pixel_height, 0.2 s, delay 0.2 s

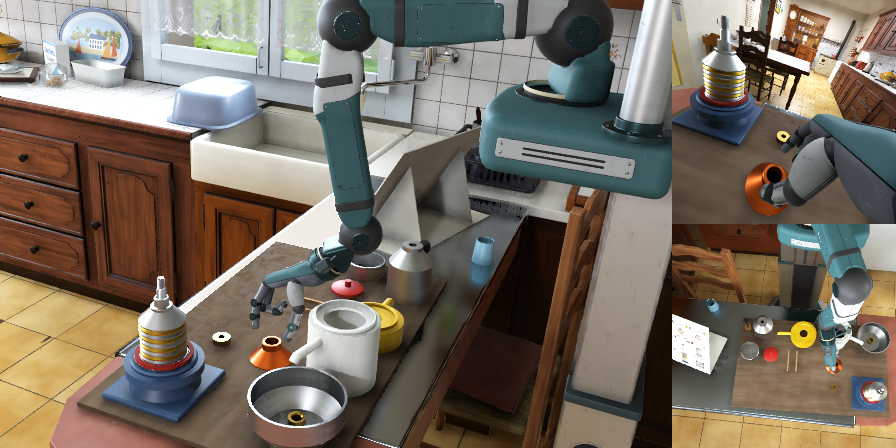R -77 677 1098, -21 91 -34, -86 0 52, 35, tips 15 12 124, 15 81 125, 6 44 74. Camera 750, 2 39 92, 100 -6 0

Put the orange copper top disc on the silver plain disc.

R271337051500500500491t500507500i500493500m500500500
